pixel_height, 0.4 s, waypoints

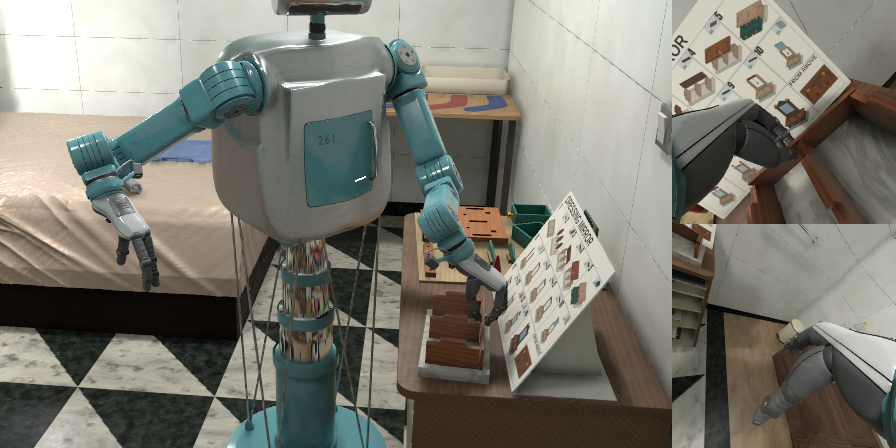R -348 593 1235, 0 100 1, 65 1 -76, 96, tips 15 -12 123, 21 106 124, 4 106 125. L 313 763 1383, 1 100 0, -97 1 25, 1, tips 15 -38 124, 21 -55 125, 5 -54 125. Base. Camera 832, 1 38 93, 100 -1 0

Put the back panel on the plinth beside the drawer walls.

R135269239500500500500t500500500i500500500 L483319064500500500499t500492497i500505498m500503498 B500500500
